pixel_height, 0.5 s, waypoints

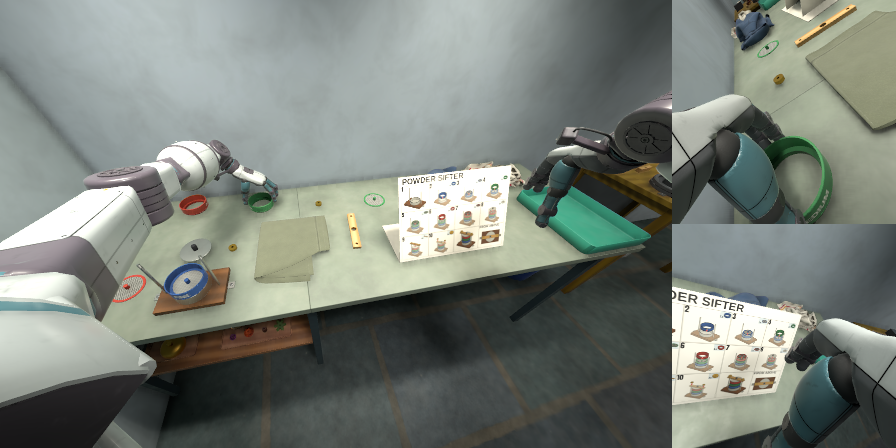R 474 330 414, 0 100 0, 42 0 91, 119, tips 21 -14 152, 30 130 154, 6 130 155. L -342 633 801, 1 100 1, -98 1 -21, 105, tips 21 6 154, 30 -119 155, 6 -118 154. Base. Head 25 45. Camera 670, 0 70 71, 100 0 0

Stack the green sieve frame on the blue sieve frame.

R537200340t500500500 L247192097500495500484t500488502i500510501m500507500 B500500500
